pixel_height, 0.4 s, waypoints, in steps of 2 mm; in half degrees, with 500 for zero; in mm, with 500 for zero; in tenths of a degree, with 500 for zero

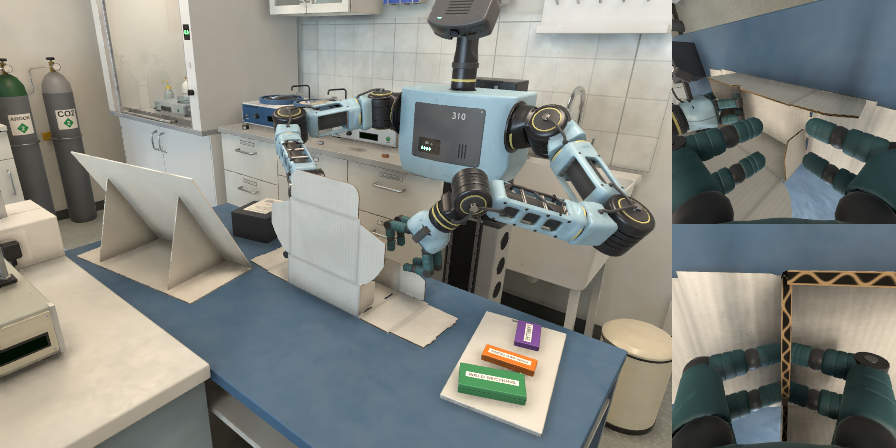R -61 527 986, -1 100 -2, 75 0 -66, 0, tips 19 -6 107, 19 7 107, -19 6 102, -19 -7 102. L 135 430 872, -49 78 38, 59 62 -52, 34, tips 19 25 109, 19 -25 109, -19 -25 109, -19 25 109. Base. Camera 1407, 0 38 93, 100 -1 0

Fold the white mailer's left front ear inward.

R309277434502500499500t500507495i500490492m500492499r500508499 L412252490501501502499t500500500i500499500m500499500r500499500 B500500500
